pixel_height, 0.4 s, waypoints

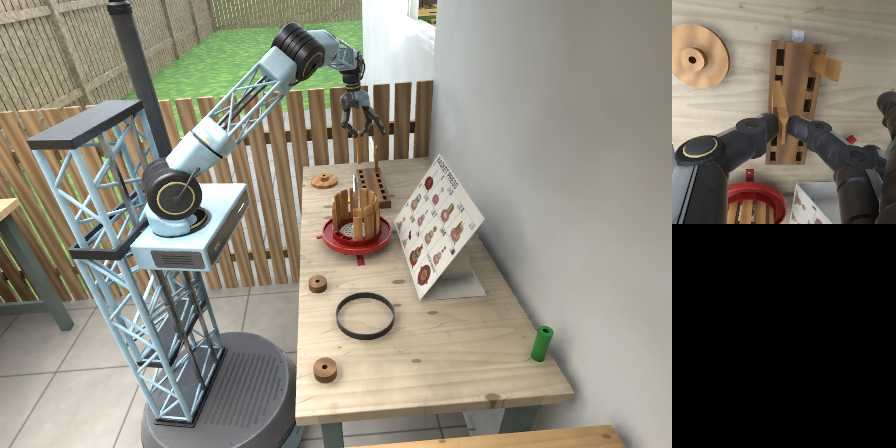R 59 596 1607, 9 100 2, 99 -9 9, 3, tips 0 -16 175, 30 96 176, 0 11 177, -30 96 176. Base. Camera 829, -3 54 84, 100 6 0

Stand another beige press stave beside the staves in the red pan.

R353132271500487501497t500514494i500500500m500480490r500498501 B500500500
